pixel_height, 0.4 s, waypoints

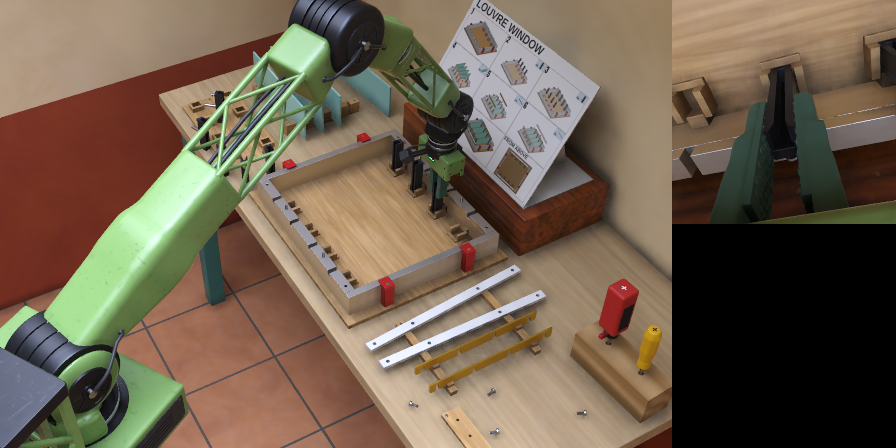R 218 1436 1607, 0 100 0, -49 0 87, 15. Base. Camera 1493, 0 69 73, 100 1 0

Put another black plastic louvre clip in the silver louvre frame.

R437193057500500500515
